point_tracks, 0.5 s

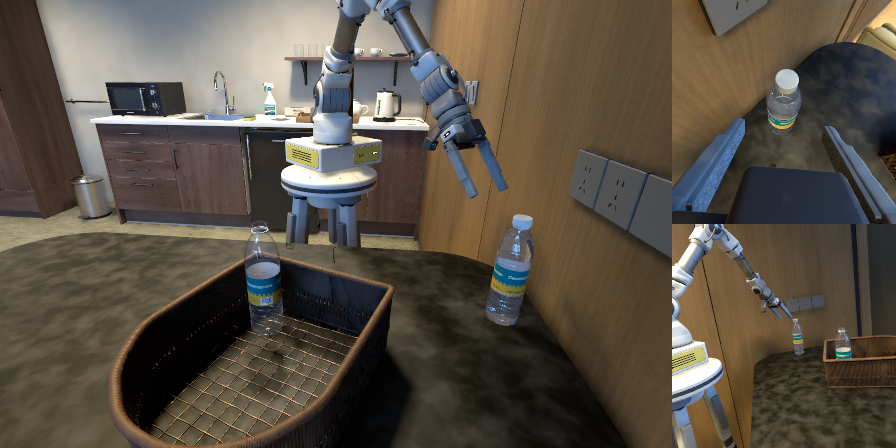R 302 -72 695, 32 92 -22, -86 19 -47, 80. Camera 1209, 1 -92 -38
0: (461.7, 135.1, 0.721)
1: (501.8, 183.6, 0.719)
2: (469.1, 190.7, 0.671)

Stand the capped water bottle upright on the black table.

0: (460.9, 133.7, 0.723)
1: (500.7, 182.2, 0.720)
2: (468.1, 189.2, 0.673)
